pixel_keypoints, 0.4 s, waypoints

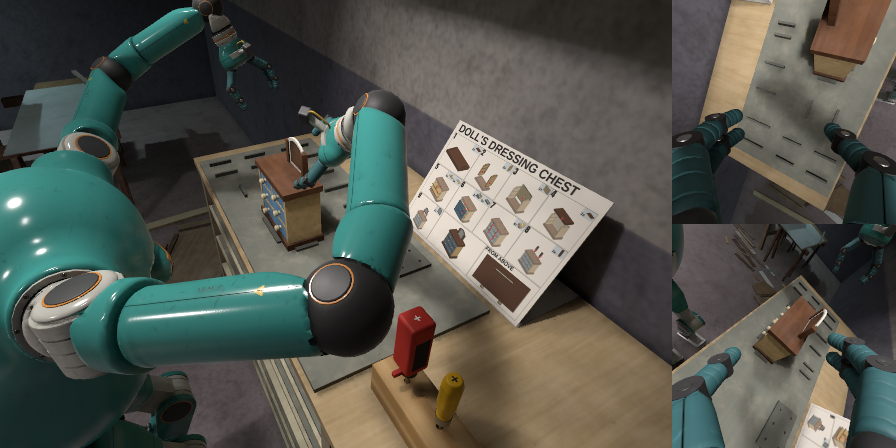R -46 -125 795, -46 11 88, 36 -88 30, 96, tips 0 -57 145, 12 56 147, -12 56 147. L -211 -352 1136, 42 74 52, -68 64 -36, 90, tips 0 54 146, 12 -53 147, -12 -53 147. Base. Camera 689, 0 -80 -60

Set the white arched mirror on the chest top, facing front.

R504373500t500500500i500500500m500501500 L398241500406322499438287502t500501500i500500500m500499500 B500500500
